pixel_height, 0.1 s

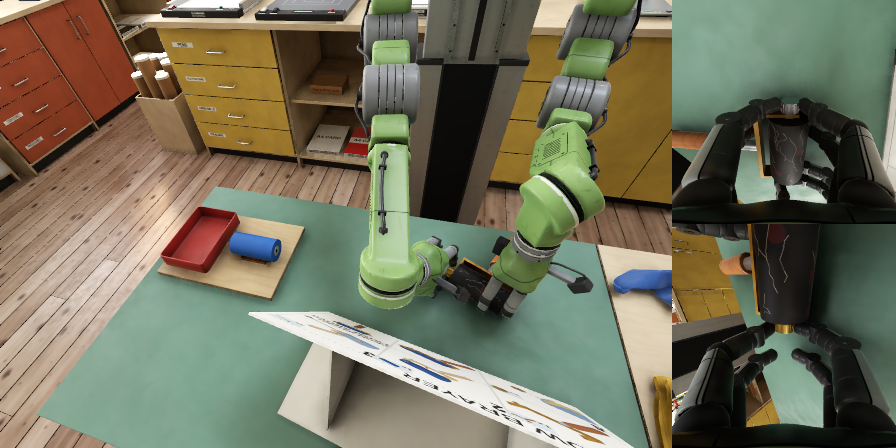R 166 573 401, 49 69 52, -44 72 -54, 18, tips 19 -16 146, 18 18 147, -18 16 146, -18 -16 146. L 265 571 321, 0 100 0, -70 0 -72, 16, tips 19 22 146, 18 -10 147, -18 -40 146, -18 36 146. Base. Camera 603, -6 73 68, 100 8 0

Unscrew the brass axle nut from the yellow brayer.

R439265029498500501492t500504498i500491496m500493497r500507497 L503297032500500500485t500486495i500518492m500521496r500480496 B500500500
